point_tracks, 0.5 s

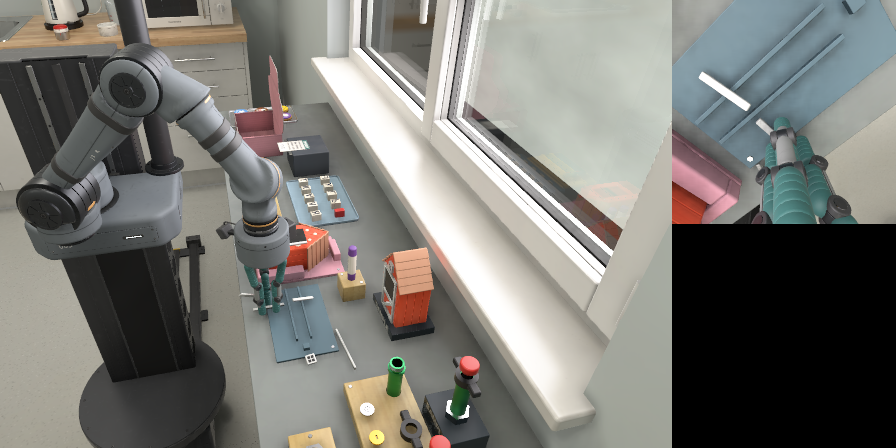R -139 166 995, -1 81 58, 27 56 -78, 17. Camera 1557, 1 -81 -58
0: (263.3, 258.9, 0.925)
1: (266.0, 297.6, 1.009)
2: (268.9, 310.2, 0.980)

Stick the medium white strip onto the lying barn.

0: (263.2, 254.0, 0.920)
1: (266.3, 294.4, 1.002)
2: (268.6, 304.8, 0.977)
